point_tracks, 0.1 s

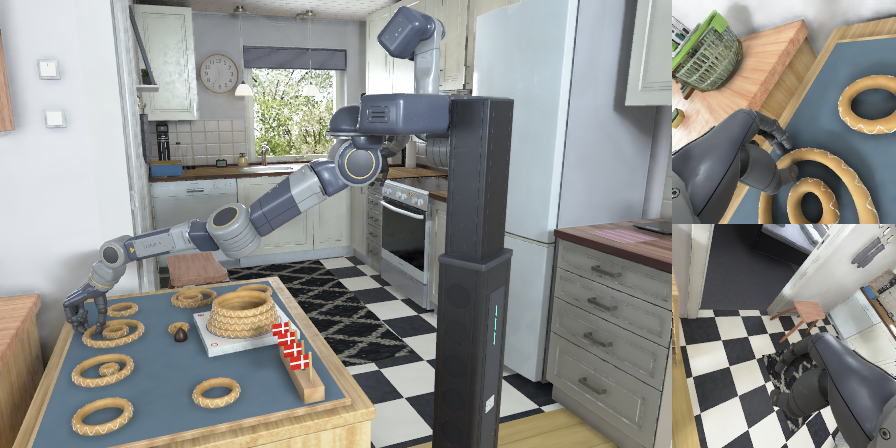R 149 -151 1797, 0 97 23, -87 -11 48, 23, tips 15 28 124, 24 66 125, 6 65 125, -10 40 66, -22 39 60. L -606 257 1223, 1 97 23, 98 4 -18, 23, tips 15 -28 124, 24 -65 125, 7 -65 125, -10 -40 66, -21 -39 60. Base. Camera 547, -1 -97 -22
0: (376.4, 148.3, 1.770)
1: (381.2, 182.0, 1.787)
2: (370.5, 181.1, 1.808)
3: (0.015, 0.028, 0.124)
4: (0.024, 0.066, 0.125)
5: (0.006, 0.065, 0.125)
6: (-0.010, 0.040, 0.066)
7: (-0.022, 0.039, 0.060)
10: (84.4, 280.8, 1.196)
11: (97.9, 327.3, 1.219)
12: (82.6, 326.0, 1.227)
13: (0.015, -0.028, 0.124)
14: (0.024, -0.065, 0.125)
15: (0.007, -0.065, 0.125)
16: (-0.010, -0.040, 0.066)
17: (-0.021, -0.039, 0.060)
base: (0.000, 0.000, 0.000)

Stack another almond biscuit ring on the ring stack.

0: (376.4, 148.3, 1.770)
1: (381.2, 182.0, 1.787)
2: (370.4, 181.1, 1.808)
5: (0.006, 0.066, 0.125)
6: (-0.010, 0.040, 0.065)
7: (-0.021, 0.039, 0.060)
10: (84.3, 280.7, 1.195)
11: (96.3, 327.2, 1.219)
12: (83.9, 326.1, 1.226)
13: (0.015, -0.032, 0.124)
14: (0.024, -0.060, 0.125)
15: (0.007, -0.061, 0.125)
17: (-0.021, -0.039, 0.059)
